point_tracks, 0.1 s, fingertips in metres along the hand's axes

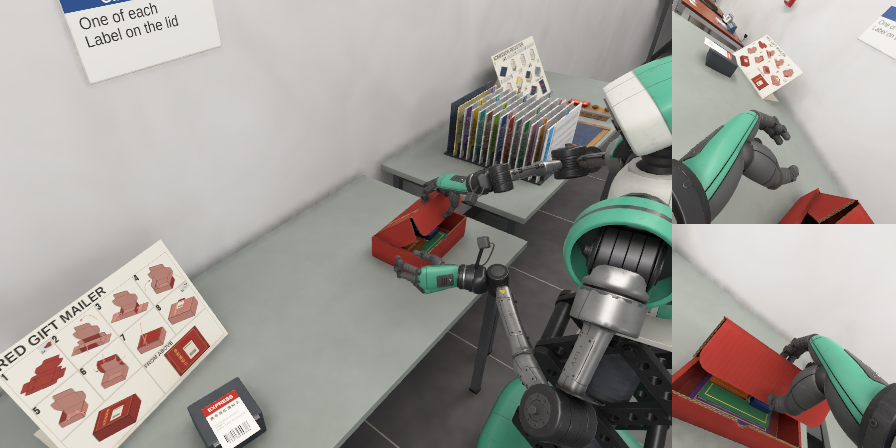R 291 -52 1339, -21 62 75, -73 -62 31, 58, tips 16 12 125, 24 84 125, 6 85 125, -10 40 63, -22 40 57. L 184 86 1171, -50 -35 79, 85 -34 39, 41, tips 15 -19 125, 24 -75 125, 6 -75 125, -10 -40 66, -21 -39 59. Base. Camera 930, -6 -81 -59
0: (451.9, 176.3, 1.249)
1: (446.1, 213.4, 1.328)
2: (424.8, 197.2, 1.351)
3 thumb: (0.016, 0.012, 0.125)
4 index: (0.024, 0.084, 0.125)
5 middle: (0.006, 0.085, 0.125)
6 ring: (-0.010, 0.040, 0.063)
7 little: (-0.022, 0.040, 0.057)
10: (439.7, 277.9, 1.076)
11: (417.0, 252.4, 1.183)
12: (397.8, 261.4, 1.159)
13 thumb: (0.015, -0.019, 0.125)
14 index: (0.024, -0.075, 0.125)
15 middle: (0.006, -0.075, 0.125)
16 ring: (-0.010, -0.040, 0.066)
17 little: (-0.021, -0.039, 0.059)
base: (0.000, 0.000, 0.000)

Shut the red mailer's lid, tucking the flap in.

0: (456.3, 182.6, 1.251)
1: (443.5, 214.9, 1.339)
2: (428.2, 200.9, 1.352)
3 thumb: (0.015, 0.017, 0.124)
4 index: (0.024, 0.078, 0.125)
5 middle: (0.006, 0.081, 0.125)
6 ring: (-0.010, 0.040, 0.062)
7 little: (-0.021, 0.040, 0.057)
10: (439.7, 277.8, 1.076)
11: (416.9, 252.4, 1.183)
12: (397.8, 261.4, 1.159)
15 middle: (0.006, -0.076, 0.125)
17 little: (-0.021, -0.039, 0.060)
